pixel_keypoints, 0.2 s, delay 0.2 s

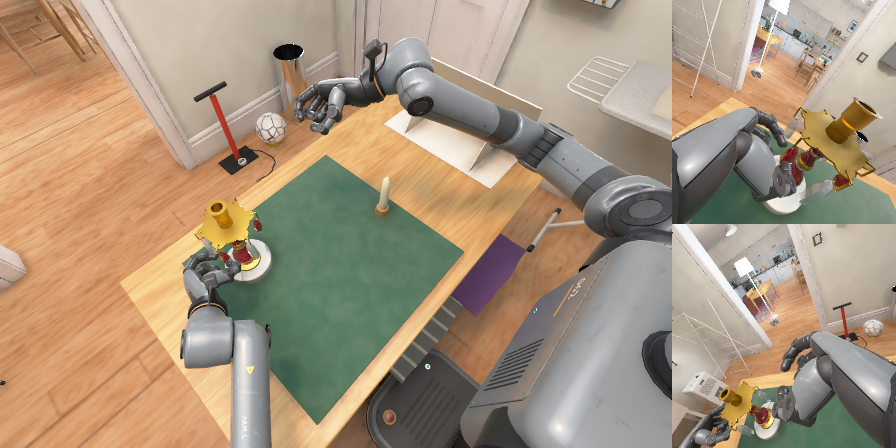R -60 -193 630, -62 78 12, -60 -56 57, 10, tips 17 27 108, 26 65 109, 6 43 75, -13 40 66. L -242 77 686, 32 -42 85, 95 12 -30, 11, tips 17 -27 108, 26 -65 109, 6 -44 75, -13 -40 67. Camera 762, -3 -54 -84

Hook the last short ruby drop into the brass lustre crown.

R506279501474360498464349503t500500500i500500500m500500500r500500500 L342598502391553498384549497t500495500i499505500m500500500r500500500
